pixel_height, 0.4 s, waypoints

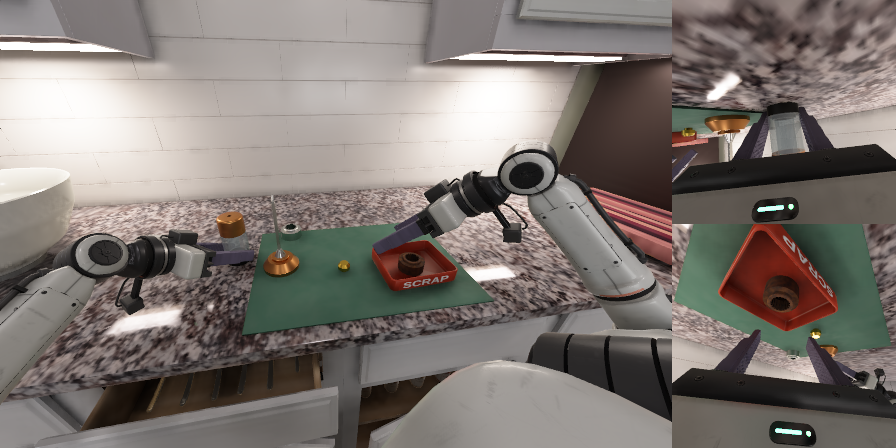R 119 274 437, -54 71 45, -64 0 -77, 84. L -229 330 462, 40 50 77, -89 0 45, 52. Base. Head -46 29. Camera 350, 0 48 88, 100 0 0

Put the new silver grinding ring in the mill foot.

R330223072500488500501 L238251018500500500488 B500500500
